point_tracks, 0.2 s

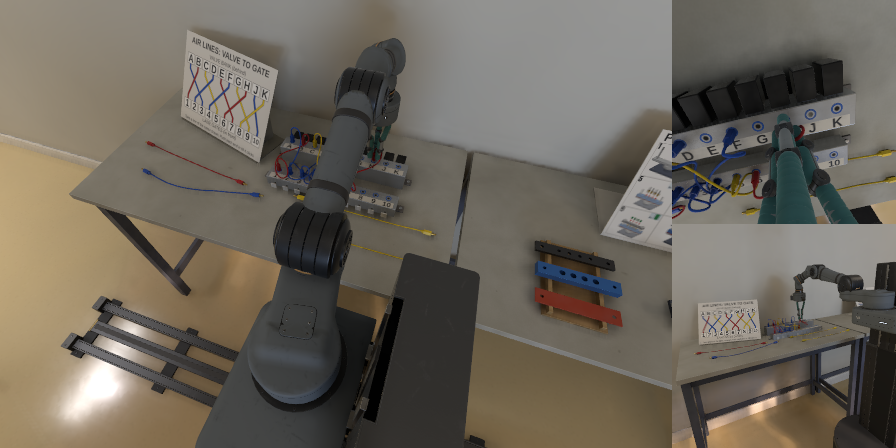R 119 -219 1017, 0 58 81, 98 -16 11, 12. Base. Camera 797, 0 -57 -82
0: (377.6, 120.3, 0.919)
1: (368.5, 153.3, 1.015)
2: (378.4, 151.9, 1.019)
base: (0.000, 0.000, 0.000)

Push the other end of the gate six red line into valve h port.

0: (377.4, 121.9, 0.924)
1: (370.2, 154.4, 1.020)
2: (376.4, 153.5, 1.022)
